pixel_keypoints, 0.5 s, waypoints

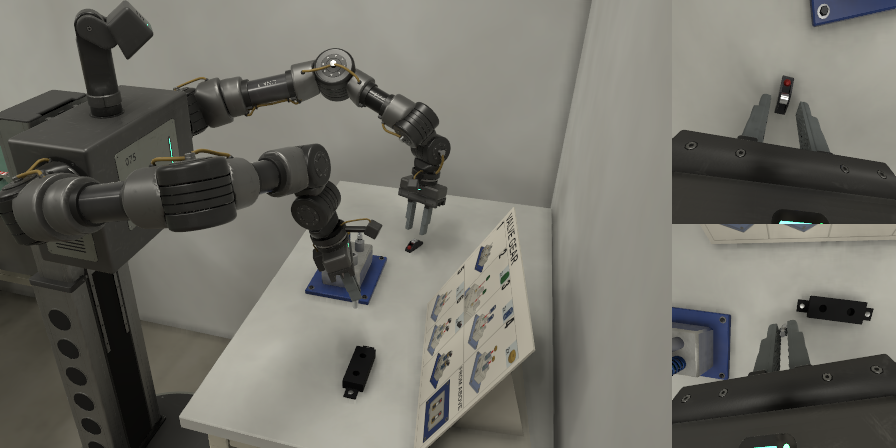R 36 132 1178, 35 80 48, 4 50 -86, 10. L 203 8 1521, -11 92 38, -75 -32 57, 32. Base. Camera 830, 0 -87 -50

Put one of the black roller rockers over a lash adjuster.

R496460596515525588516533597 L587436500 B500500500
